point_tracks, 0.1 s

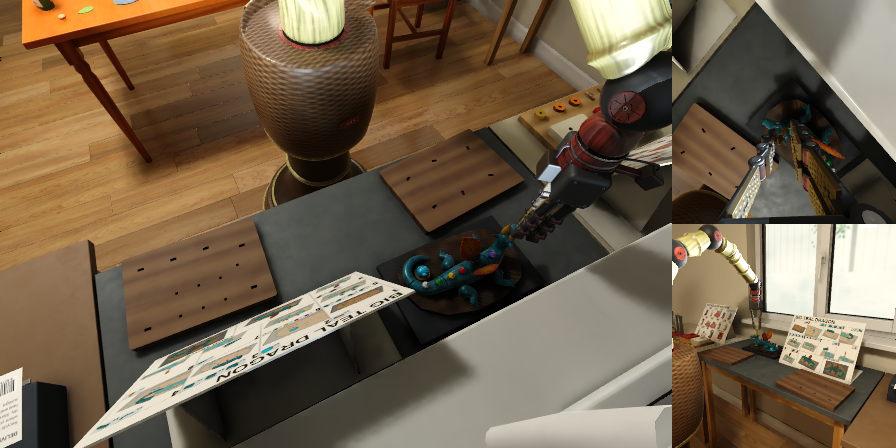R 341 1 616, 1 51 86, -30 82 -49, 22. Camera 694, -2 -51 -86
0: (565.6, 181.4, 0.513)
1: (528.2, 213.8, 0.626)
2: (527.6, 233.3, 0.606)

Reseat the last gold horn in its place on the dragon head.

0: (557.8, 189.1, 0.529)
1: (523.1, 219.3, 0.642)
2: (522.3, 238.5, 0.622)
